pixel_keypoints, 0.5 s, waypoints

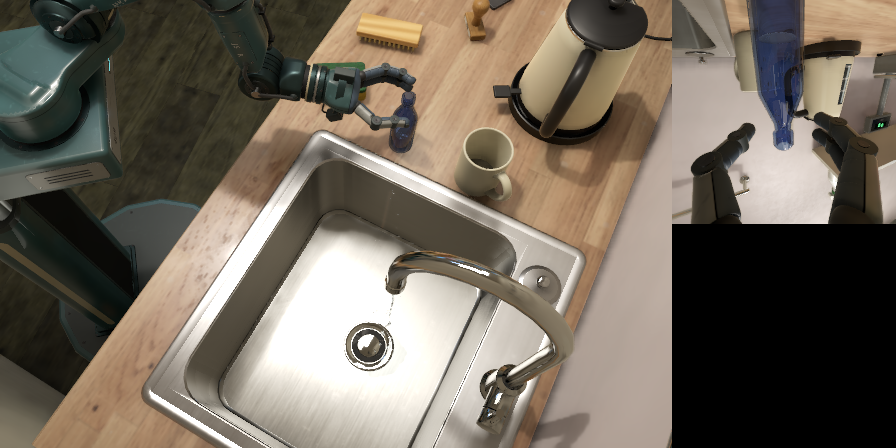R 107 -192 916, 98 19 6, 15 -90 40, 59, tips 0 -37 122, 10 36 123, -10 36 123. Camera 1790, 0 -41 -91

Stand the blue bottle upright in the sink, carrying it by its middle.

R512289483563375547568313547t500500500i500501500m500500500
